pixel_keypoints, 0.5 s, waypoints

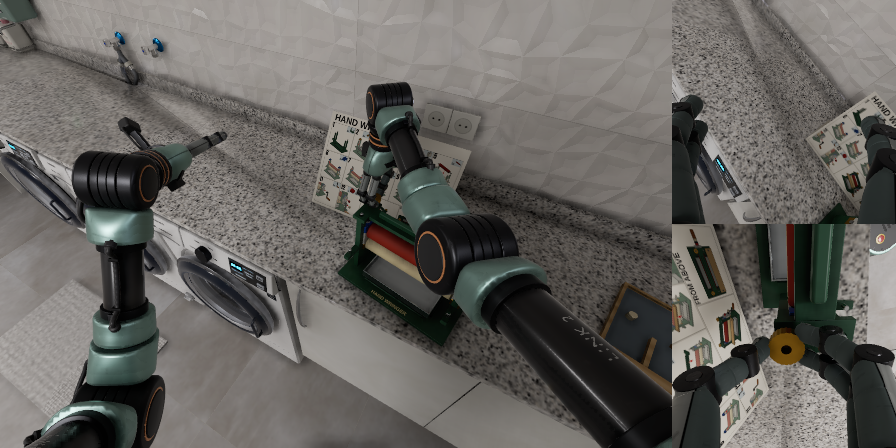R 96 -66 747, 0 65 76, -62 59 -51, 18, tips 0 -18 145, 12 17 146, -12 18 146. L -287 -132 610, -7 -34 94, 87 -48 -11, 126, tips 0 75 145, 12 -74 147, -12 -74 147. Base. Head 0 49. Camera 757, 0 -66 -75

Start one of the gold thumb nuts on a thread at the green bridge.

R544396502544459486534457516t500508497i500493498m500491497 L325412501384369501323426501 B500500500 E499500
